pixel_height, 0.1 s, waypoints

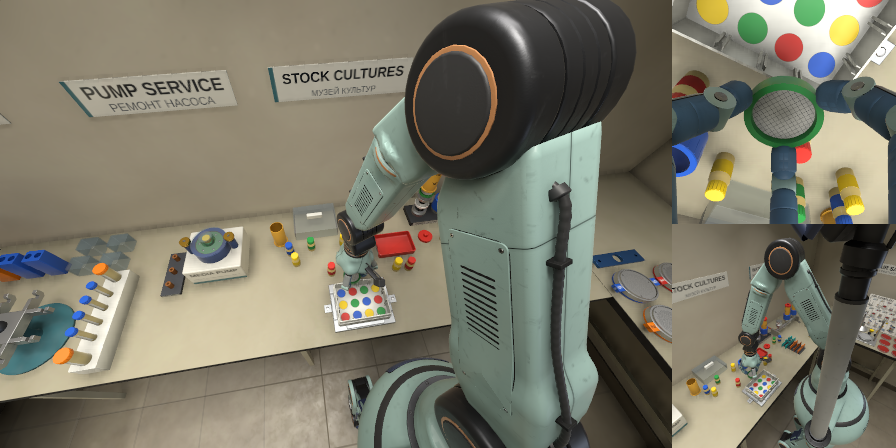R 46 661 296, -1 100 0, -99 -1 -12, 45, tips 0 -30 146, 26 15 146, -26 15 146. Base. Head -9 54. Camera 770, 0 81 58, 100 0 0

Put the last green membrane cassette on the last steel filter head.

R368262118500516499485t500508497i488493496m512495496 B500500500
